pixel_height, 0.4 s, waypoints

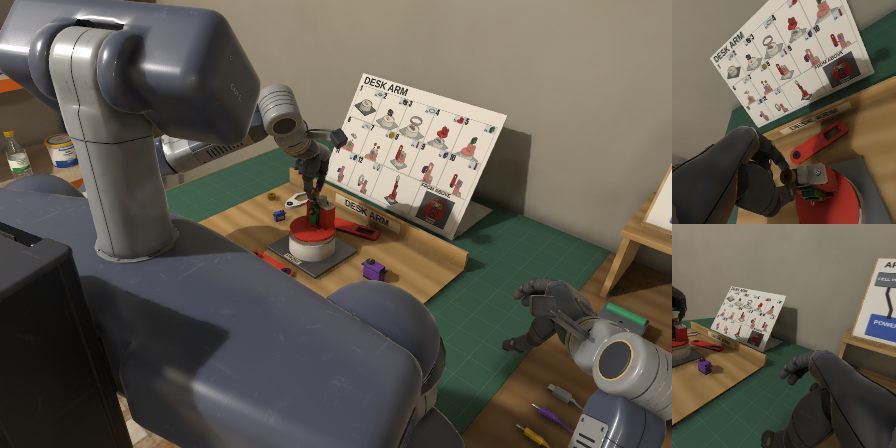R 280 508 535, -35 80 49, 44 -33 84, 68, tips 15 5 124, 24 89 125, 6 88 125, -10 40 66, -22 39 59. L -30 513 912, -2 100 0, -42 -1 -91, 4, tips 15 -35 123, 16 -64 124, 6 -43 69, -10 -41 61, -21 -40 55. Base. Camera 657, 2 55 84, 100 -3 0

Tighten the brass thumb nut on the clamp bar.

R516318151500500500501t500500500i500500500m500500500r500500500l500500499 L313190144498598500496t502487496i502511497m500500497r500500497l500500498 B500500500
